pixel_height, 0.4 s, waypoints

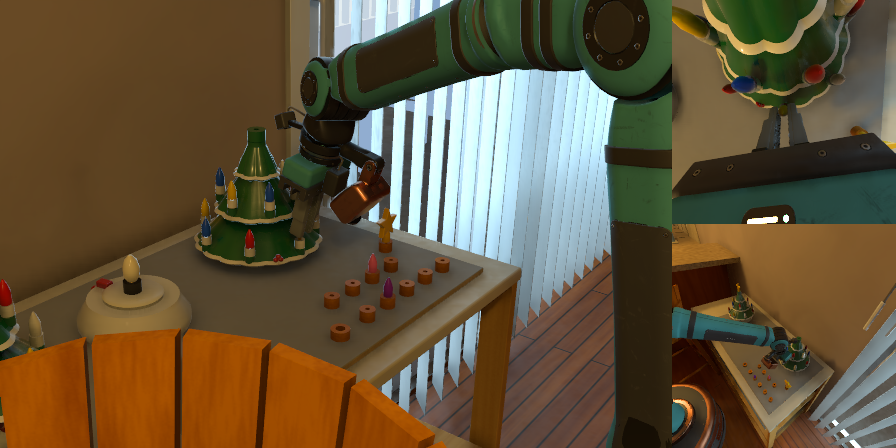R -41 540 1228, -22 97 14, 56 0 83, 12. Camera 613, 1 40 92, 100 -2 0

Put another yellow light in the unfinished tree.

R302231064500500500497
